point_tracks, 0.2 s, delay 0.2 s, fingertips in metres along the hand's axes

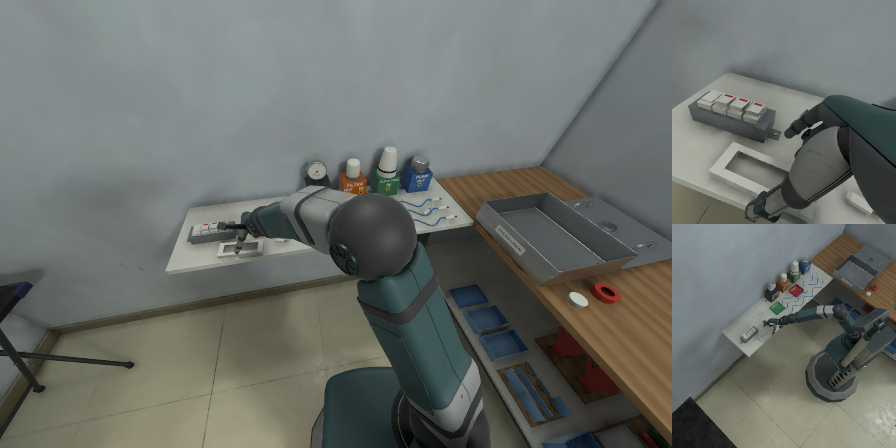R -312 44 727, -53 65 54, -16 -70 69, 58, tips 15 -3 125, 15 96 125, 6 44 74. Base. Camera 623, 0 -71 -71
0: (251.1, 211.5, 0.662)
1: (237.3, 245.9, 0.700)
2: (240.6, 228.0, 0.754)
3 thumb: (0.015, -0.003, 0.125)
4 index: (0.015, 0.096, 0.125)
5 middle: (0.006, 0.044, 0.074)
base: (0.000, 0.000, 0.000)

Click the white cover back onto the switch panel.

0: (251.5, 213.2, 0.671)
1: (237.7, 246.5, 0.710)
2: (241.0, 229.8, 0.761)
3 thumb: (0.015, 0.000, 0.124)
4 index: (0.015, 0.090, 0.125)
